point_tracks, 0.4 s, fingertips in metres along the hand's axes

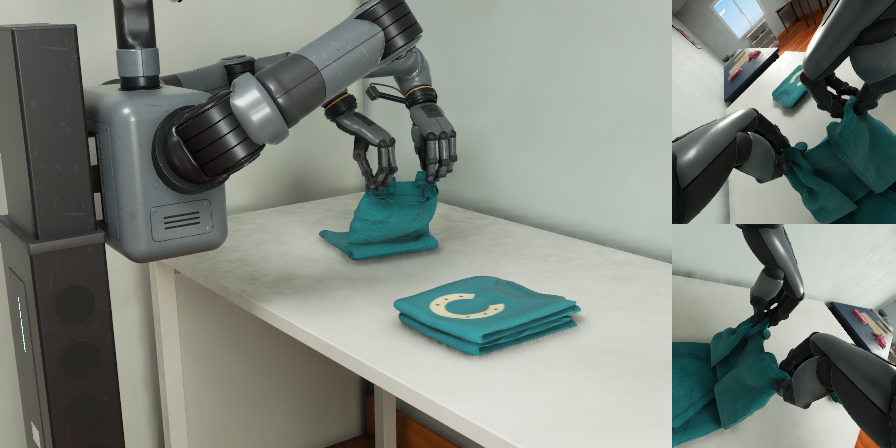R 71 -83 1685, -1 96 27, 93 11 -36, 1, tips 19 43 121, 25 60 125, 6 60 126, -13 52 121. L 182 -99 1734, 3 97 25, -40 -22 89, 0, tips 16 -44 121, 25 -61 126, 6 -57 125, -13 -50 121. Base. Camera 507, -3 -97 -25
0: (373.7, 116.4, 1.653)
1: (367.1, 178.9, 1.689)
2: (377.3, 179.9, 1.682)
3 thumb: (0.019, 0.043, 0.121)
4 index: (0.025, 0.060, 0.125)
5 middle: (0.006, 0.060, 0.126)
6 ring: (-0.013, 0.052, 0.121)
10: (428.1, 110.6, 1.704)
11: (425.8, 171.3, 1.743)
12: (430.9, 172.9, 1.725)
13 thumb: (0.016, -0.044, 0.121)
14 index: (0.025, -0.061, 0.126)
15 middle: (0.006, -0.057, 0.125)
16 ring: (-0.013, -0.050, 0.121)
base: (0.000, 0.000, 0.000)

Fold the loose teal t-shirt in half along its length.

0: (371.0, 131.8, 1.677)
1: (364.7, 193.2, 1.712)
2: (374.5, 194.2, 1.705)
3 thumb: (0.023, 0.073, 0.104)
4 index: (0.023, 0.034, 0.113)
5 middle: (0.006, 0.047, 0.119)
10: (422.6, 124.9, 1.735)
11: (422.1, 184.9, 1.768)
12: (427.1, 186.2, 1.751)
13 thumb: (0.022, -0.075, 0.104)
14 index: (0.023, -0.034, 0.114)
15 middle: (0.006, -0.044, 0.119)
base: (0.000, 0.000, -0.001)
